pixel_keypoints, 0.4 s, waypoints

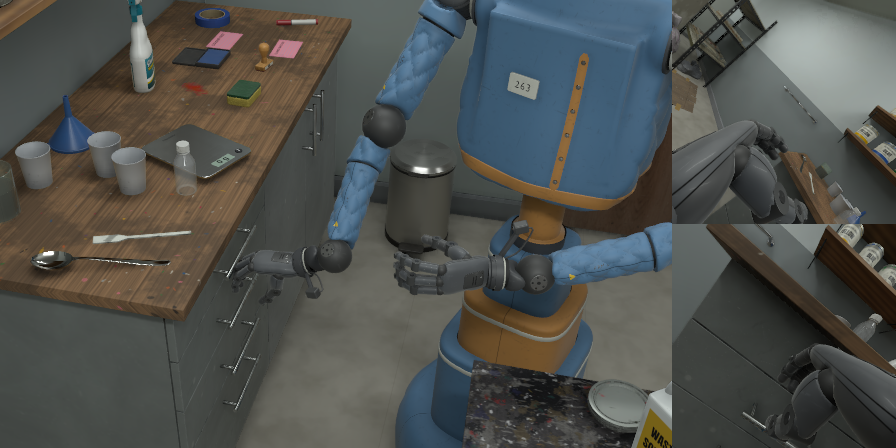R -186 148 1825, -47 65 59, -85 -51 -11, 45, tips 17 15 123, 26 78 125, 6 75 124, -15 78 121. L 145 50 1531, -78 -38 51, 63 -43 65, 70, tips 17 -4 123, 27 -89 124, 6 -90 124, -16 -90 121. Camera 1168, 2 -82 -57

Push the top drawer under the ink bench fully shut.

R437548500428612501400587500t500500500i500500500m500506501r500501500 L632579500591523501561558499t500500500i500499500m500500500r500500500
